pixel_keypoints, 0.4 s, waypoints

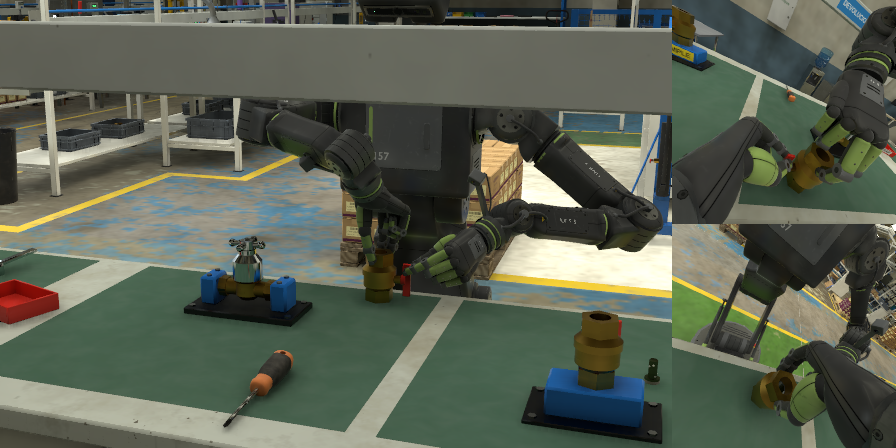R 73 52 1609, 0 97 26, 59 -21 78, 37, tips 7 20 123, 24 70 125, 8 75 126, -11 43 56, -22 42 51. L 132 80 1600, -90 40 18, 9 -24 97, 0, tips 14 -43 123, 16 -56 126, 6 -45 63, -10 -43 56, -22 -42 51. Base. Camera 1410, 0 -97 -24

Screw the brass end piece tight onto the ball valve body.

R540443499534546502546538496t516536488i497481494m498475490r500500500l500500500 L636526500573562502573569499t505476488i507535479m500500500r500500500l501501501 B500500500
